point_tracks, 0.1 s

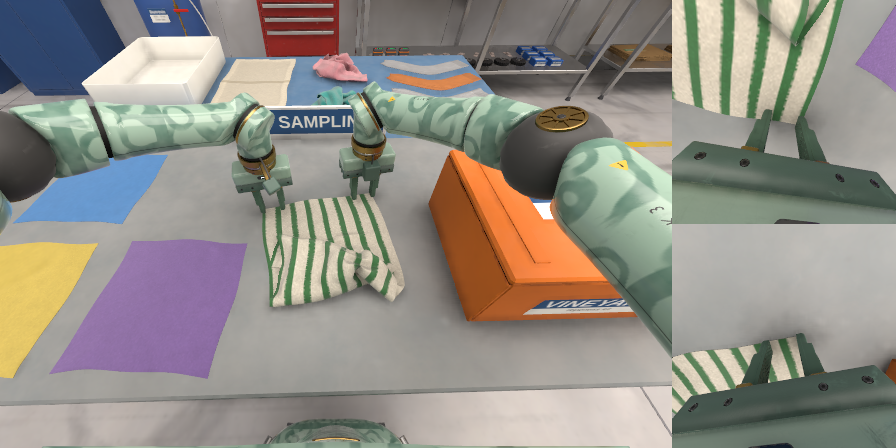R 66 -77 642, 0 62 79, 98 -17 13, 35. L -148 -43 613, 1 62 79, -98 18 -13, 34. Base. Head 0 52. Camera 469, 0 -62 -78
0: (366.5, 150.2, 0.548)
1: (351.0, 193.1, 0.639)
2: (372.9, 189.7, 0.646)
10: (259.1, 163.2, 0.518)
11: (259.5, 206.3, 0.610)
12: (283.0, 202.3, 0.616)
base: (0.000, 0.000, 0.000)
head: (0.000, 0.900)

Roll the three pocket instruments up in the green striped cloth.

0: (366.3, 151.1, 0.550)
1: (352.1, 193.5, 0.642)
2: (371.6, 190.5, 0.648)
10: (260.0, 164.8, 0.521)
11: (261.4, 207.3, 0.613)
12: (282.5, 203.8, 0.619)
